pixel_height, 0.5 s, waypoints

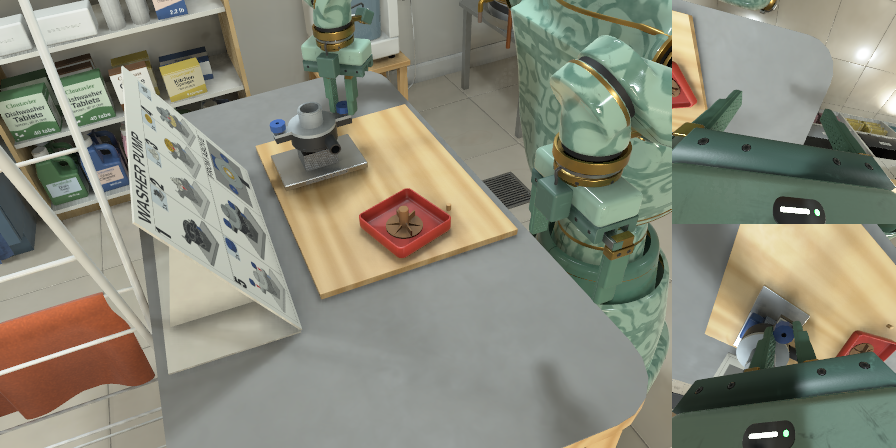R -48 536 933, 0 100 0, 91 0 -42, 25. L 208 490 473, 0 100 0, 31 0 -95, 110. Base. Camera 658, -8 66 75, 99 11 0

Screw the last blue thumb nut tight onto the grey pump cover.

R342104123500501500512 L568254169 B500500500
